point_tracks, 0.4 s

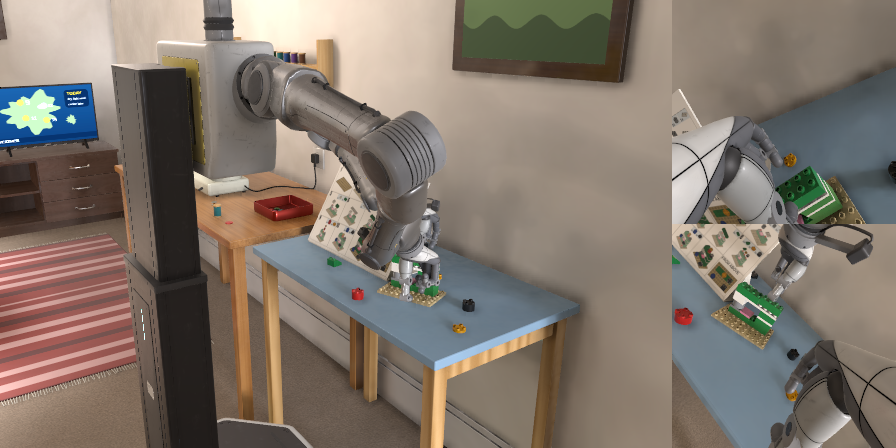R 177 162 1365, 0 95 31, 62 -24 74, 24, tips 15 23 122, 17 79 123, 7 47 80, -11 44 71. L 237 72 1603, 1 95 31, -55 26 -79, 28, tips 15 -20 122, 17 -82 124, 7 -47 80, -11 -43 72. Base. Camera 687, -1 -95 -31
0: (416.5, 244.8, 1.328)
1: (409.0, 298.4, 1.349)
2: (419.4, 292.0, 1.382)
3: (0.015, 0.023, 0.122)
4: (0.017, 0.079, 0.123)
5: (0.007, 0.047, 0.080)
6: (-0.011, 0.044, 0.071)
10: (426.6, 206.4, 1.566)
11: (421.0, 253.0, 1.584)
12: (429.1, 247.5, 1.622)
13: (0.015, -0.020, 0.122)
14: (0.017, -0.082, 0.124)
15: (0.007, -0.047, 0.080)
16: (-0.011, -0.043, 0.072)
base: (0.000, 0.000, 0.000)

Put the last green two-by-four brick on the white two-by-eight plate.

0: (416.5, 244.8, 1.328)
1: (409.1, 298.5, 1.349)
2: (419.4, 292.0, 1.382)
4: (0.017, 0.078, 0.123)
5: (0.007, 0.047, 0.079)
6: (-0.011, 0.044, 0.070)
10: (426.3, 216.2, 1.576)
11: (421.5, 262.0, 1.597)
12: (427.9, 257.3, 1.629)
13: (0.016, -0.026, 0.123)
14: (0.018, -0.074, 0.124)
16: (-0.011, -0.043, 0.071)
